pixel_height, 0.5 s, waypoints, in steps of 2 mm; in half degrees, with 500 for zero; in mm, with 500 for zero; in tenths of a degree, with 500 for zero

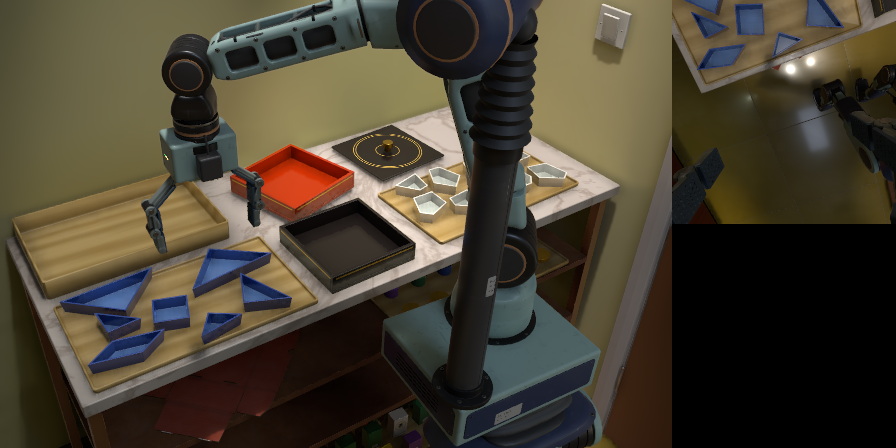R -191 681 934, 0 100 0, 88 0 47, 138. Base. Camera 1830, 0 58 82, 100 -1 0

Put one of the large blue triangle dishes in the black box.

R208235575500500500500 B504557530
